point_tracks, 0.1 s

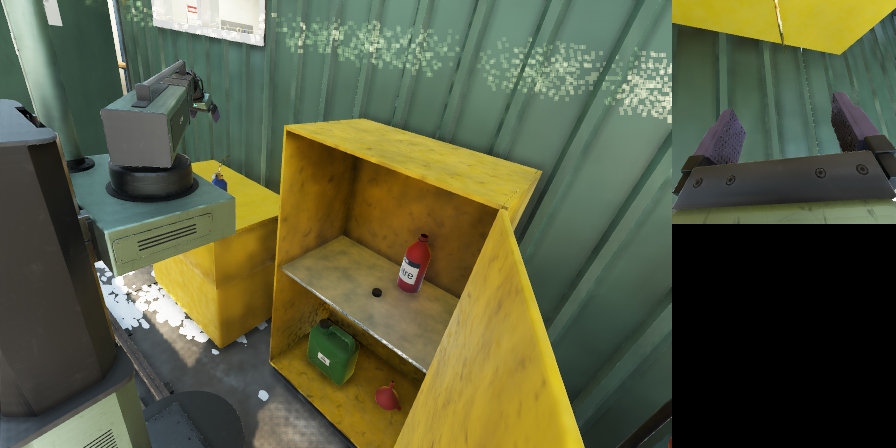R -559 -464 1340, -2 40 92, -98 -21 8, 94. Base. Camera 809, 14 -87 -48
0: (193.1, 92.4, 1.230)
1: (216.9, 116.8, 1.336)
2: (191.7, 112.0, 1.344)
base: (0.000, 0.000, 0.000)

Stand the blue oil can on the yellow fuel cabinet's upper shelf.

0: (193.7, 100.0, 1.245)
1: (217.2, 123.8, 1.350)
2: (192.3, 118.9, 1.359)
